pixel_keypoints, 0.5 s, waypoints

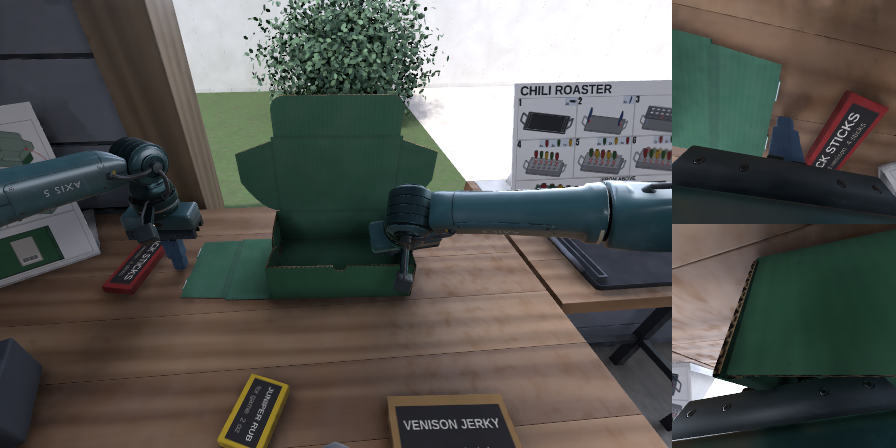R 126 47 629, 13 30 94, -98 15 9, 24. L -293 71 609, 0 79 61, -100 2 -3, 0. Base. Camera 450, 0 -79 -61

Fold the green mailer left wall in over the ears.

R564519517572538514550543515 L334485517347561515361560515 B500500500
